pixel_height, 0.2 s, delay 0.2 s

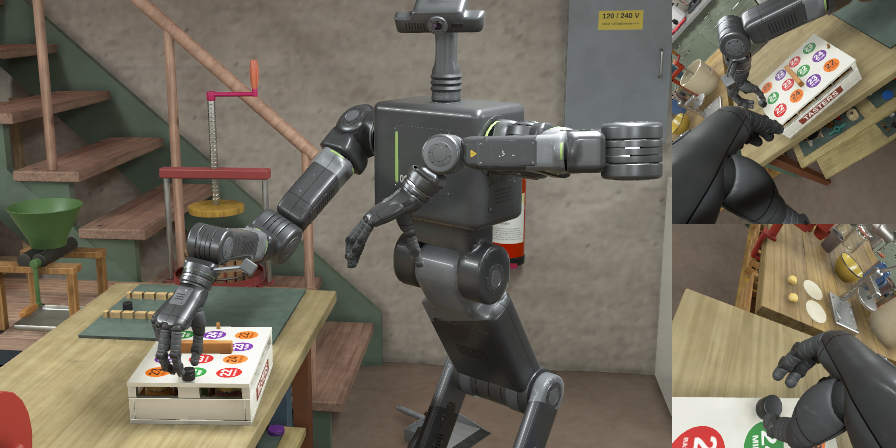R -280 621 1556, 0 100 0, -52 0 -85, 34, tips 14 22 124, 24 71 126, 6 72 125, -10 42 57, -22 41 53. L 82 449 1604, 0 100 0, 98 0 -18, 96, tips 15 12 123, 21 -106 124, 4 -106 125, -13 -107 122, -28 -104 102. Base. Camera 740, 0 23 97, 100 2 0

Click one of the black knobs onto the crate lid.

R177369114500500500504t501497500i499502500m500502501r500498508l501498505 L385259291 B500500500
